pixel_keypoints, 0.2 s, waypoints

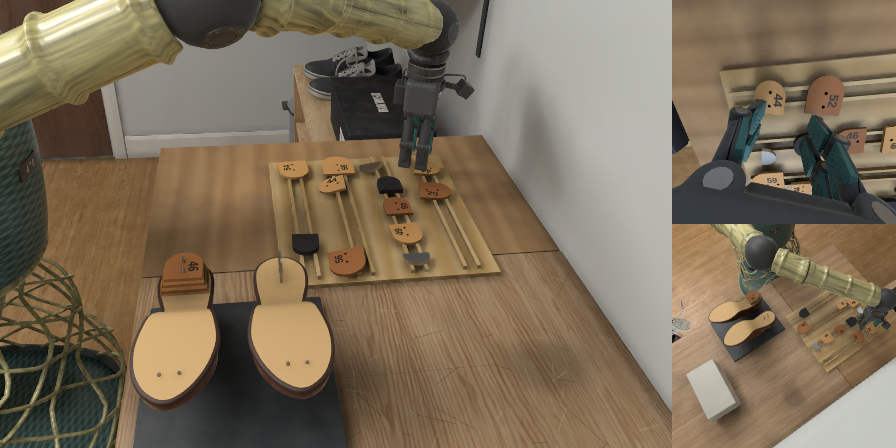R 146 -133 1212, -4 82 58, -24 55 -80, 55. Base. Camera 655, 3 -82 -58

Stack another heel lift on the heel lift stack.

R591299515585374514583403514 B500500500
